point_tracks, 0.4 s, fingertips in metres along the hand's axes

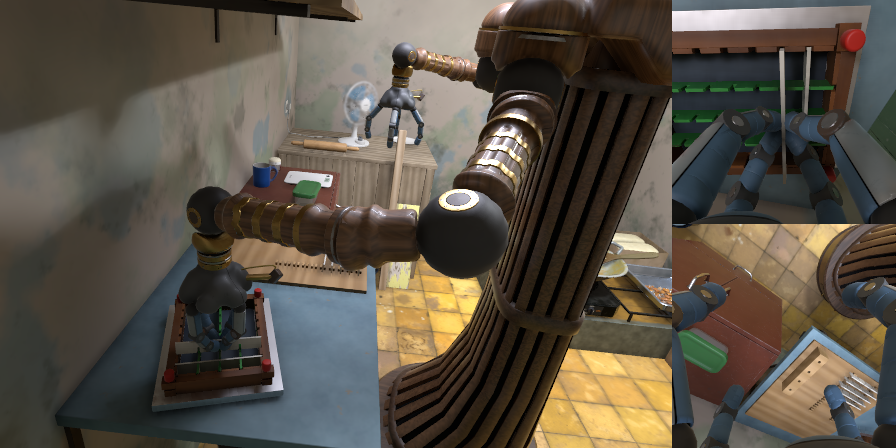R 208 -318 1563, -8 90 43, -22 40 -89, 157, tips 0 -89 179, 89 0 179, 0 88 179, -88 0 179. L -231 230 845, -8 90 44, 84 30 -46, 6, tips 0 12 179, 13 -1 179, 1 -13 179, -13 0 178. Base. Camera 665, 8 -90 -43
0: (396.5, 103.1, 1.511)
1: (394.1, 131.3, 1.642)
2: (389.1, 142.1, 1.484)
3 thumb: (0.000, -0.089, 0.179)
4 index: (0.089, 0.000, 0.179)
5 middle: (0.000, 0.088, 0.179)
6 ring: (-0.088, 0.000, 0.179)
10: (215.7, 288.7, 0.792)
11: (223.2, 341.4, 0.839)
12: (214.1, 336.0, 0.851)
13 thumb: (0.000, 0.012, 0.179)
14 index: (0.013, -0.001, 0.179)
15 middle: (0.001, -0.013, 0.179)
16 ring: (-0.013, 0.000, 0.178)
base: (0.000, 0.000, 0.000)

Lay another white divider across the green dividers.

0: (396.5, 103.0, 1.511)
1: (394.2, 131.3, 1.642)
2: (389.2, 142.0, 1.484)
3 thumb: (0.000, -0.089, 0.180)
10: (215.9, 293.0, 0.796)
11: (222.3, 344.6, 0.844)
12: (215.2, 340.4, 0.854)
13 thumb: (0.000, 0.003, 0.174)
14 index: (0.000, 0.004, 0.172)
15 middle: (0.000, -0.001, 0.173)
16 ring: (-0.003, -0.003, 0.172)
